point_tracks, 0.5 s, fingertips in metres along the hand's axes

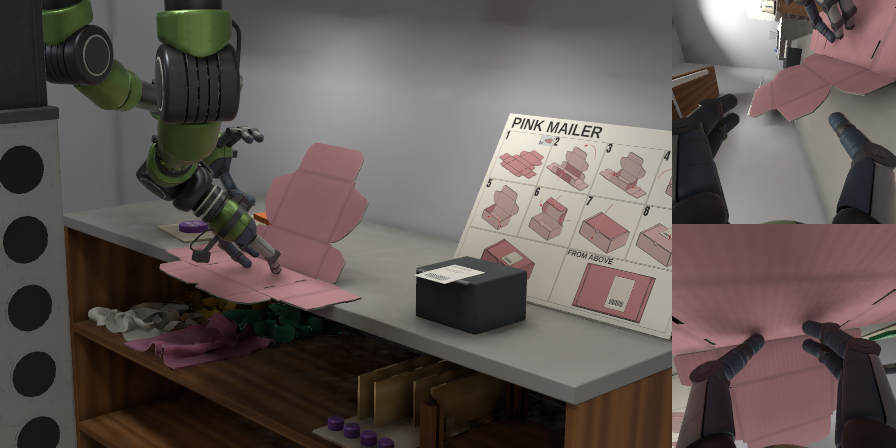R -126 62 1829, 39 57 72, -74 -27 61, 42, tips 0 -31 146, 12 28 146, -12 28 147. L -158 -102 2005, 64 28 -72, -7 95 30, 101, tips 0 60 145, 12 -58 147, -12 -58 147. Base. Camera 476, 0 -98 -21
0: (227.1, 218.9, 1.742)
1: (272.9, 265.3, 1.810)
2: (247.1, 254.6, 1.848)
3 thumb: (0.000, -0.031, 0.146)
4 index: (0.012, 0.028, 0.146)
5 middle: (-0.012, 0.028, 0.147)
10: (213.1, 152.9, 2.091)
11: (247.8, 199.3, 2.023)
12: (251.1, 135.9, 1.987)
13 thumb: (0.000, 0.060, 0.145)
14 index: (0.012, -0.058, 0.147)
15 middle: (-0.012, -0.058, 0.147)
base: (0.000, 0.000, 0.000)

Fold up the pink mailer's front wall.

0: (245.2, 192.4, 1.768)
1: (273.6, 259.2, 1.804)
2: (250.6, 250.1, 1.846)
3 thumb: (0.000, -0.030, 0.145)
4 index: (0.012, 0.029, 0.147)
5 middle: (-0.012, 0.029, 0.147)
10: (165.9, 173.0, 2.046)
11: (199.4, 222.8, 1.981)
12: (203.2, 158.9, 1.942)
13 thumb: (0.000, 0.060, 0.146)
